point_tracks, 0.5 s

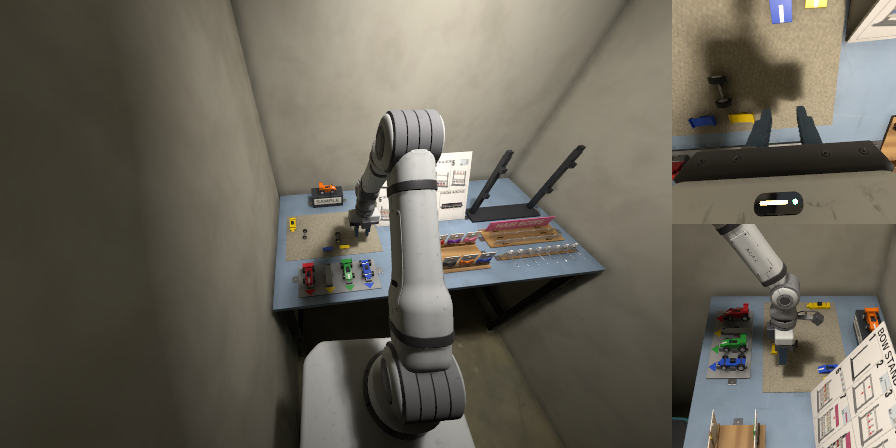R 105 39 914, 0 69 73, 99 -9 8, 32. Base. Head -3 48. Camera 1563, 0 -67 -74
0: (363.4, 211.2, 0.827)
1: (354.3, 233.1, 0.912)
2: (366.9, 231.9, 0.917)
base: (0.000, 0.000, 0.000)
head: (-0.052, 0.831)

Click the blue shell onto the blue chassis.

0: (358.2, 191.4, 0.919)
1: (350.4, 212.9, 1.005)
2: (361.9, 211.9, 1.009)
